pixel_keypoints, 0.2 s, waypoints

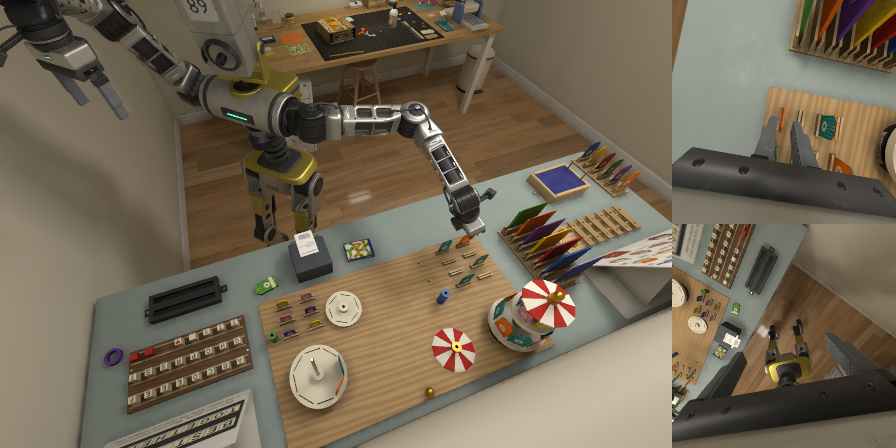R -484 -244 619, 2 58 82, -90 -35 27, 110. L 428 22 967, 41 41 81, 30 78 -55, 20. Base. Camera 921, -2 -58 -82

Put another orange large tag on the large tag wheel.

R220229500 L631485508636516508630501508
